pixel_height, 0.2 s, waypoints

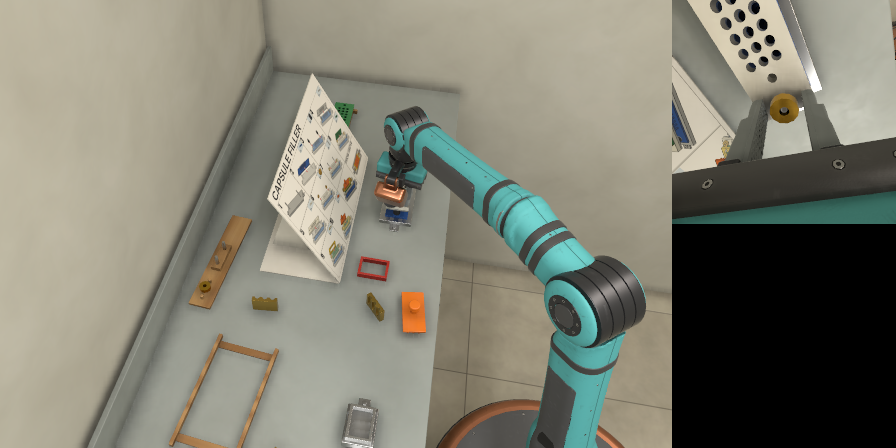R 159 1113 1001, 0 100 0, 92 0 -38, 34. Base. Camera 1185, 0 77 64, 100 -1 0

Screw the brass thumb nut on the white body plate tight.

R397197072500432500479 B500500500
